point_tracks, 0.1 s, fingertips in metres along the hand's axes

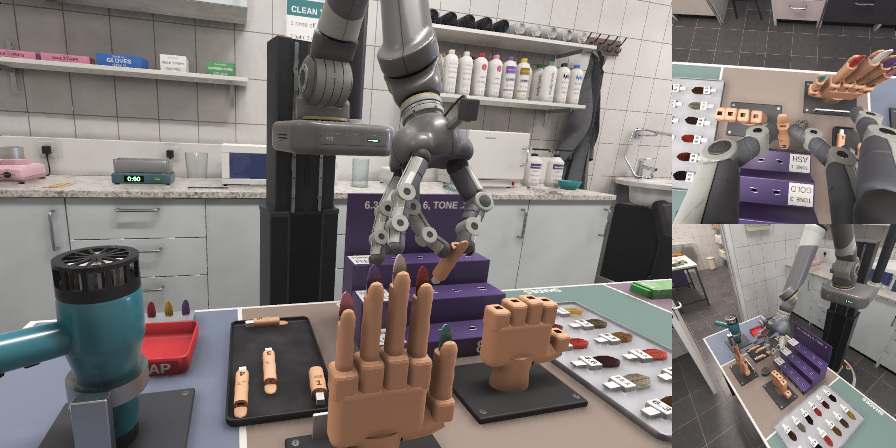R 151 20 496, 14 95 -27, -96 6 -28, 12, tips 0 -19 176, 30 95 177, 0 16 178, -30 95 176. Camera 342, 5 -97 -22
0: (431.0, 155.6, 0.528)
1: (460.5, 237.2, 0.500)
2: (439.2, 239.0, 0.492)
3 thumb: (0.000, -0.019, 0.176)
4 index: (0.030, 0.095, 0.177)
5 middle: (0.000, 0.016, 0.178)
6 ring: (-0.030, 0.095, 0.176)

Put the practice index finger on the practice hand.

0: (443.3, 155.3, 0.535)
1: (477.0, 233.1, 0.498)
2: (464.6, 234.6, 0.492)
3 thumb: (0.000, -0.016, 0.175)
4 index: (0.030, 0.100, 0.174)
5 middle: (0.000, 0.010, 0.176)
6 ring: (-0.030, 0.100, 0.173)
